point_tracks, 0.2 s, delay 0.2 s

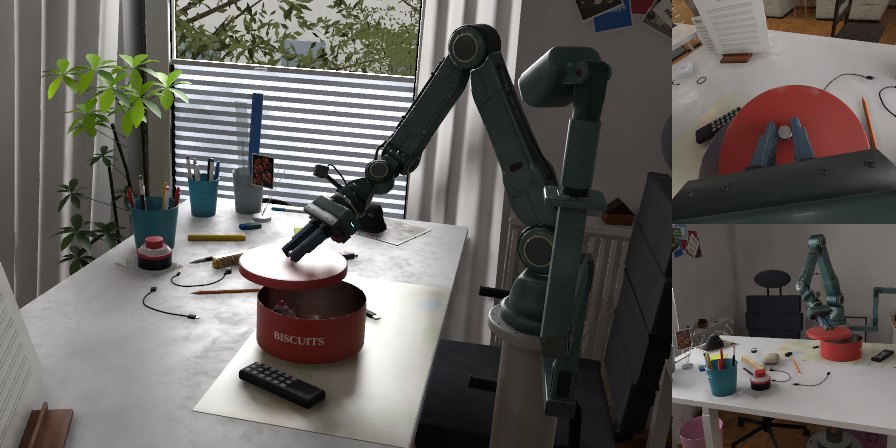R -79 51 1473, -74 64 -23, -50 -29 81, 20. Camera 658, 5 -95 -31
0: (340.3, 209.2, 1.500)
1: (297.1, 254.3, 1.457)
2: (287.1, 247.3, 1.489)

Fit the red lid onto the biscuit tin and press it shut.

0: (360.1, 227.6, 1.453)
1: (313.6, 273.0, 1.417)
2: (308.0, 269.0, 1.434)
